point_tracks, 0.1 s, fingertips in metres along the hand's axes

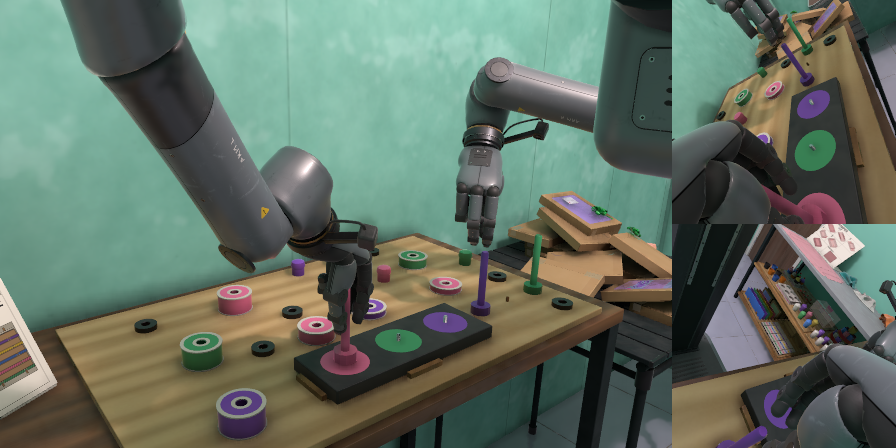R 234 14 933, 0 95 31, -33 29 -90, 21, tips 17 28 124, 25 66 124, 6 66 125, -13 40 67. L 14 120 758, 0 95 31, -45 27 -85, 17, tips 16 -30 123, 25 -64 125, 6 -64 124, -13 -40 67. Camera 447, 0 -95 -31
0: (488.1, 157.7, 0.896)
1: (483.3, 228.3, 0.952)
2: (480.5, 236.1, 0.915)
3 thumb: (0.017, 0.028, 0.124)
4 index: (0.025, 0.066, 0.124)
5 middle: (0.006, 0.066, 0.125)
6 ring: (-0.013, 0.040, 0.067)
10: (346.5, 228.1, 0.721)
11: (339.1, 322.2, 0.742)
12: (351.6, 310.4, 0.774)
13 thumb: (0.016, -0.030, 0.123)
14 index: (0.025, -0.064, 0.125)
15 middle: (0.006, -0.064, 0.124)
16 ring: (-0.013, -0.040, 0.067)

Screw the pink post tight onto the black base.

0: (488.2, 157.9, 0.898)
1: (483.4, 228.4, 0.953)
2: (480.6, 236.2, 0.916)
4 index: (0.025, 0.066, 0.125)
10: (347.1, 226.9, 0.723)
11: (347.0, 321.3, 0.743)
12: (345.1, 308.0, 0.779)
16 ring: (-0.013, -0.041, 0.067)
